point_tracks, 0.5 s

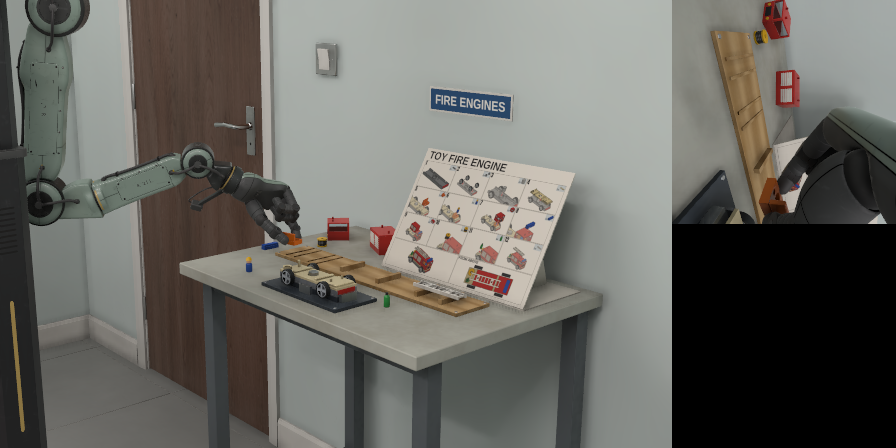R -102 25 2184, 57 79 -24, 63 -23 74, 12, tips 19 33 148, 21 74 150, 8 54 76, -13 51 67. Base. Camera 648, 0 -97 -24
0: (259.4, 192.1, 2.213)
1: (284.1, 235.9, 2.173)
2: (293.8, 232.4, 2.196)
3: (0.019, 0.033, 0.148)
4: (0.021, 0.074, 0.150)
5: (0.008, 0.054, 0.076)
6: (-0.013, 0.051, 0.067)
base: (0.000, 0.000, 0.000)

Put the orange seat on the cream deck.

0: (280.4, 192.1, 2.202)
1: (294.9, 237.6, 2.147)
2: (303.1, 236.1, 2.156)
3: (0.020, 0.047, 0.145)
4: (0.023, 0.061, 0.146)
5: (0.008, 0.053, 0.076)
6: (-0.013, 0.051, 0.068)
